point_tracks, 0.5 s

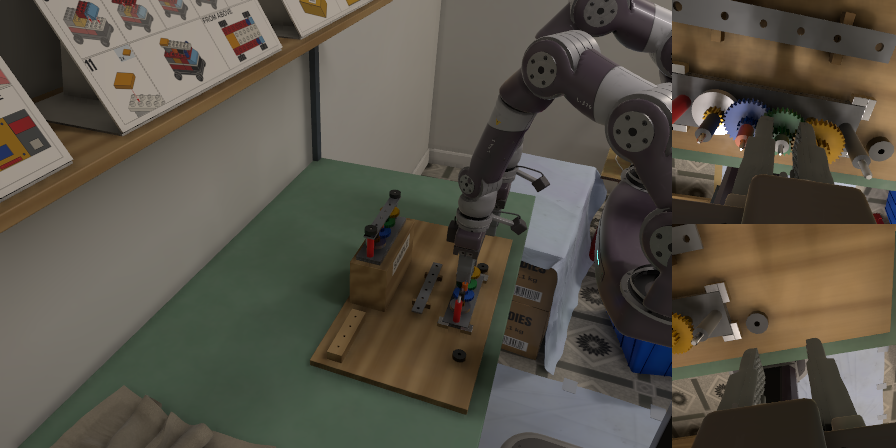R 349 2 1227, 1 84 54, 39 -50 77, 35. L 273 104 1153, 0 84 54, 39 -50 77, 18. Base. Camera 789, -1 -84 -54
0: (498.3, 176.8, 1.162)
1: (487.9, 230.3, 1.206)
2: (492.0, 218.0, 1.248)
10: (471.6, 224.4, 1.088)
11: (466.0, 267.0, 1.168)
12: (462.3, 277.2, 1.138)
base: (0.000, 0.000, 0.000)

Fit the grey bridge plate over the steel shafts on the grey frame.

0: (497.8, 178.0, 1.161)
1: (489.1, 231.8, 1.203)
2: (490.1, 218.9, 1.248)
10: (471.0, 217.7, 1.080)
11: (466.0, 261.3, 1.159)
12: (460.9, 270.8, 1.131)
